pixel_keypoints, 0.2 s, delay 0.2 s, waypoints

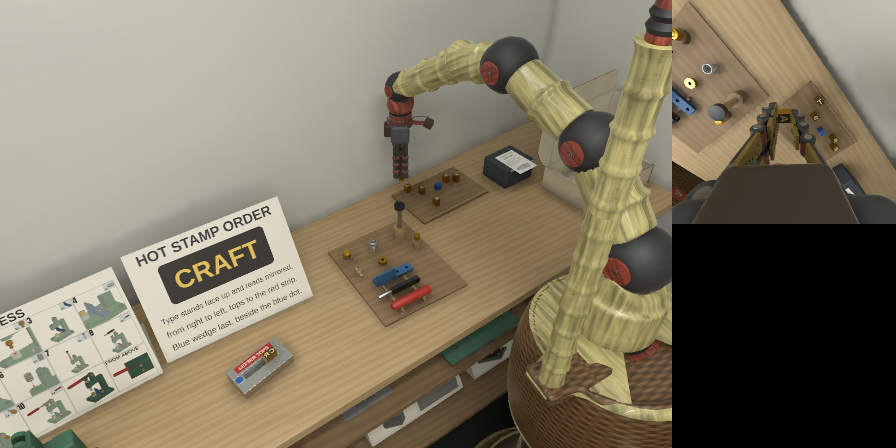R 199 -166 1582, 9 73 67, 13 -68 72, 19. Base. Camera 1113, -9 -74 -66

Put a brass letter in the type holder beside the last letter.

R545365436547421443547415435 B500500500
